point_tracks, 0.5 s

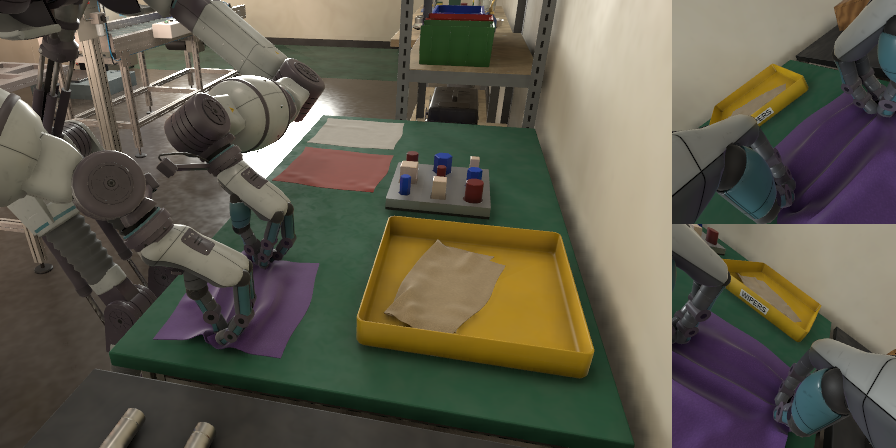R -162 145 757, 1 88 47, 99 5 -11, 0, tips 24 53 152, 30 70 153, 5 61 155. L -123 59 921, 2 89 46, -94 -14 30, 0, tips 21 -46 152, 29 -57 153, 6 -59 153. Base. Camera 1303, 0 -88 -47
0: (212.4, 252.7, 0.700)
1: (215.6, 323.6, 0.758)
2: (229.1, 324.5, 0.756)
3: (0.024, 0.053, 0.152)
4: (0.030, 0.070, 0.153)
5: (0.005, 0.061, 0.155)
10: (258.9, 194.0, 0.866)
11: (259.6, 255.6, 0.924)
12: (270.0, 257.4, 0.918)
13: (0.021, -0.046, 0.152)
14: (0.029, -0.057, 0.153)
15: (0.006, -0.059, 0.153)
base: (0.000, 0.000, 0.000)

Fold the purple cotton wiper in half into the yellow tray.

0: (210.4, 243.7, 0.692)
1: (213.6, 316.1, 0.749)
2: (227.2, 317.1, 0.747)
3: (0.027, 0.087, 0.135)
4: (0.029, 0.052, 0.144)
5: (0.007, 0.048, 0.147)
10: (258.3, 185.3, 0.858)
11: (259.0, 247.9, 0.917)
12: (269.4, 249.7, 0.911)
13: (0.026, -0.080, 0.137)
14: (0.028, -0.036, 0.142)
15: (0.007, -0.048, 0.147)
